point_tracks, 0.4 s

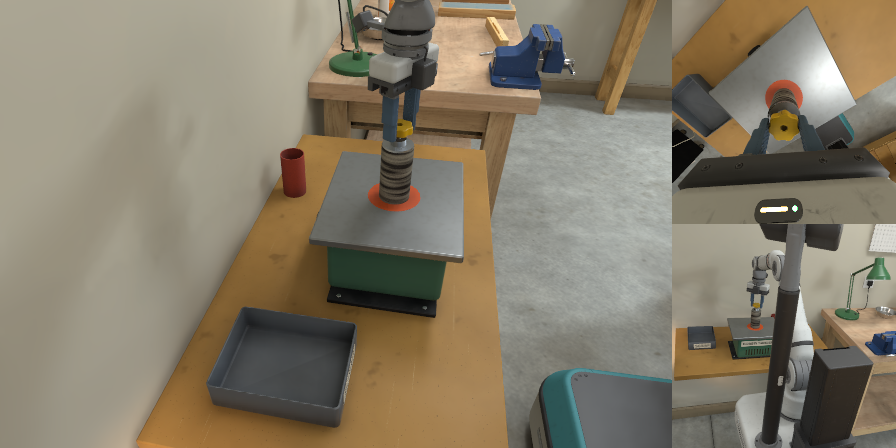R 101 -153 756, 1 79 62, 68 -46 57, 40. Camera 632, -1 -78 -62
0: (404.4, 50.0, 0.682)
1: (386.9, 133.3, 0.739)
2: (409.7, 120.1, 0.774)

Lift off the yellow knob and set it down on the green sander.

0: (404.5, 46.6, 0.679)
1: (393.9, 130.7, 0.736)
2: (403.1, 117.1, 0.772)
